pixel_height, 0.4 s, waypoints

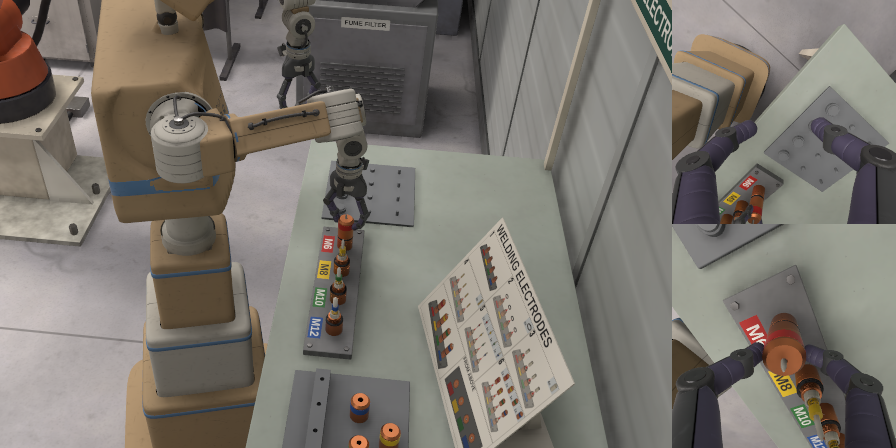R 65 1147 1312, 0 100 0, 85 0 -53, 31, tips 0 -24 145, 0 24 146. L -61 1024 1623, 0 100 0, 79 0 61, 49, tips 0 33 146, 0 -33 147. Base. Camera 1245, 2 66 75, 100 -4 0

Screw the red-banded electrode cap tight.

R345220098501603500485t500522492i500467486 L298104221500500500501t500500500i500500500 B500500500
